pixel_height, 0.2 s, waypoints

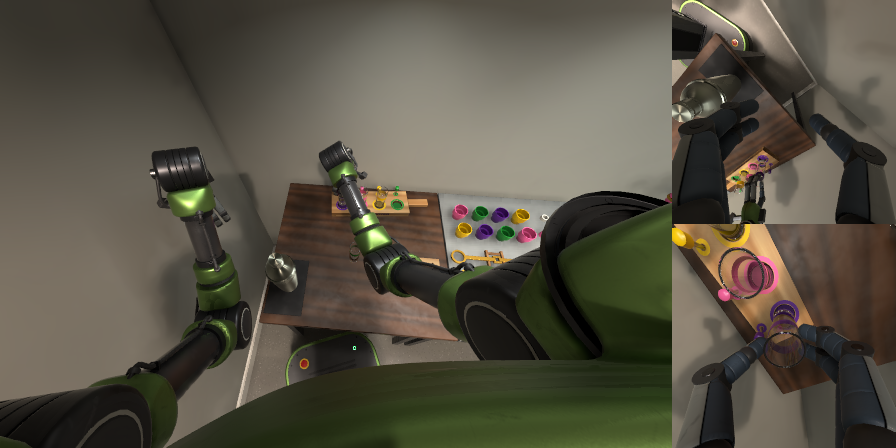R 29 747 586, 0 100 0, -42 0 -91, 32, tips 0 -26 145, 12 24 147, -12 23 146. L -326 563 364, 0 100 0, -66 0 75, 56, tips 0 37 146, 12 -35 146, -12 -35 146. Base. Head -15 60. Camera 884, 0 87 50, 100 0 0

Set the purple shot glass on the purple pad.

R342190121500500500485t500509498i500491498m500494498 L214210322500500500501t500500499i500499500m500499500 B500500500
